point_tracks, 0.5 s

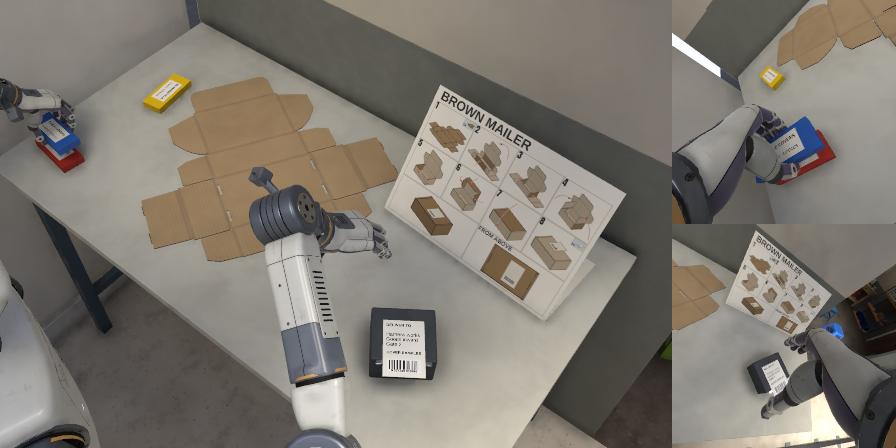R 10 55 1134, 0 62 79, 83 -43 34, 96, tips 15 -12 123, 21 106 124, 4 106 125, -13 107 122, -28 104 102. L -640 -209 1624, 0 62 78, -71 55 -43, 49, tips 15 -14 124, 21 -78 126, 4 -78 125, -12 -78 121, -28 -74 109. Base. Camera 1219, 0 -62 -79
0: (341.9, 210.1, 1.040)
1: (310.3, 274.1, 1.114)
2: (370.7, 241.6, 1.154)
3: (0.015, -0.012, 0.123)
4: (0.021, 0.106, 0.124)
5: (0.004, 0.106, 0.125)
6: (-0.013, 0.107, 0.122)
7: (-0.028, 0.104, 0.102)
10: (38.4, 91.7, 1.530)
11: (42.2, 139.3, 1.609)
12: (68.7, 124.5, 1.639)
13: (0.015, -0.014, 0.124)
14: (0.021, -0.078, 0.126)
15: (0.004, -0.078, 0.125)
16: (-0.012, -0.078, 0.121)
17: (-0.028, -0.074, 0.109)
base: (0.000, 0.000, 0.000)

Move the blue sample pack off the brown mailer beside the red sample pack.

0: (342.1, 210.4, 1.040)
1: (310.6, 274.4, 1.114)
2: (370.9, 241.9, 1.154)
10: (38.0, 97.9, 1.539)
11: (44.6, 143.2, 1.621)
12: (65.3, 131.6, 1.645)
13: (0.016, -0.038, 0.120)
14: (0.021, -0.064, 0.123)
15: (0.004, -0.071, 0.124)
16: (-0.012, -0.075, 0.121)
17: (-0.028, -0.073, 0.109)
